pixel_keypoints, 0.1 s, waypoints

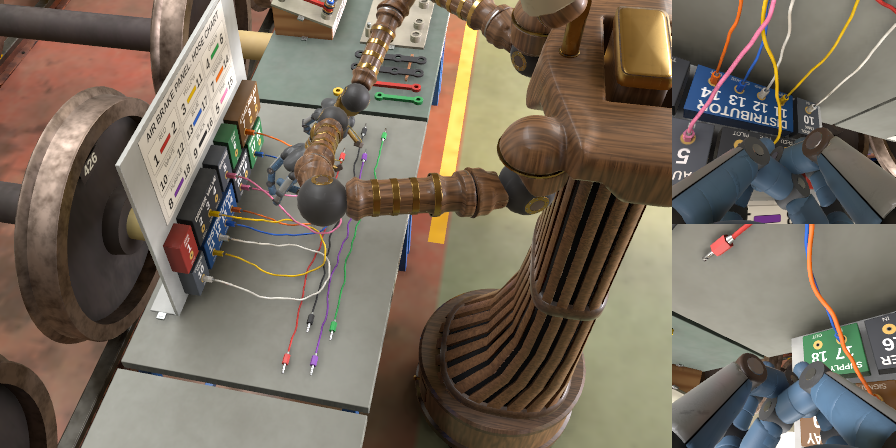R -53 -292 2238, -39 24 89, -92 -15 -36, 0, tips 0 28 134, -29 2 100, 0 28 179, -27 0 179. L -153 -79 1984, -51 67 53, 78 62 -2, 0, tips 0 -28 136, -29 -1 100, 0 -28 179, -27 0 179. Base. Camera 1705, -4 -64 -77

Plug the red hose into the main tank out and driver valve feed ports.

R497346501488366503482363503t500506487i504498514m500500500r500500500 L464435498448486495442481494t500493485i504501513m500500500r501500500 B500500500
